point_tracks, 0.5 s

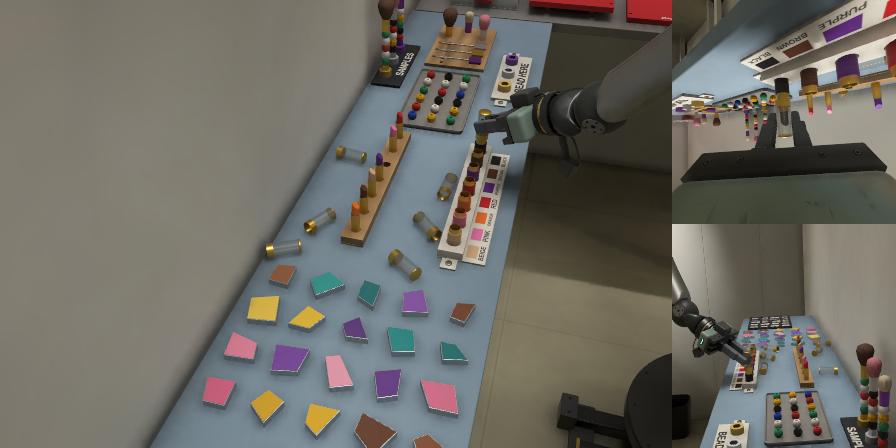R 261 -173 1142, -56 -2 83, -75 44 -49, 20. Base. Camera 689, -3 -77 -64
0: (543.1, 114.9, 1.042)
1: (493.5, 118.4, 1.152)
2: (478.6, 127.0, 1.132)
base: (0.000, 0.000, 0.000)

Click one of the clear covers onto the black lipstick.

0: (542.3, 118.3, 1.046)
1: (489.3, 123.8, 1.151)
2: (481.9, 128.1, 1.141)
